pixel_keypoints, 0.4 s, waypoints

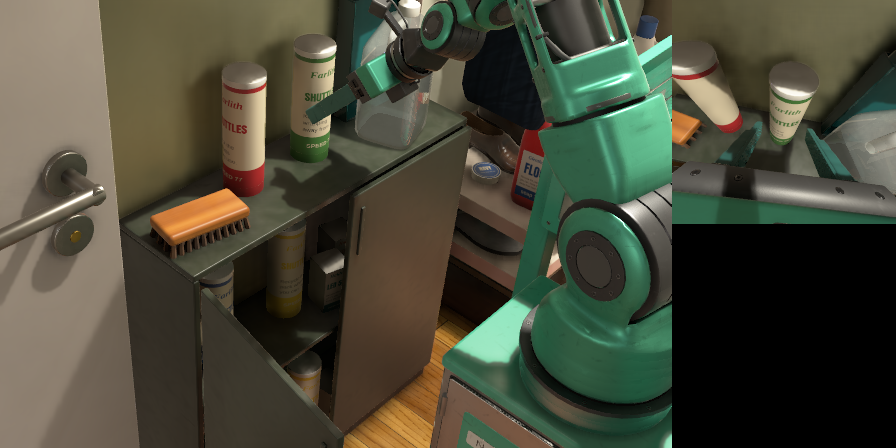R -3 -189 1499, -59 26 77, 63 -44 64, 80. Camera 1195, 7 -79 -61

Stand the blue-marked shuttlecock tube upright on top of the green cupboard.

R567339469495401468534361471
